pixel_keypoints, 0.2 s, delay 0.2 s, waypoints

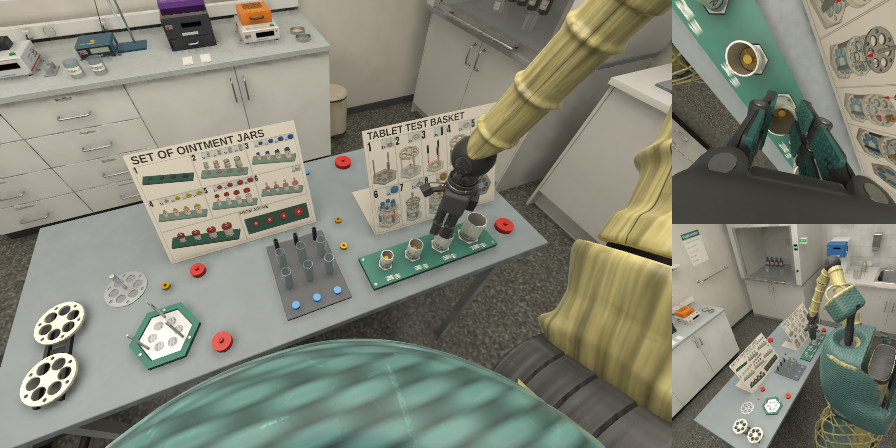R 283 5 803, 0 62 78, 42 -71 57, 28. Base. Head -20 51. Camera 1602, 0 -63 -78

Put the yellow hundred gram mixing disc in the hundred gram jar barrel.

R620447490 B500500500 E501500
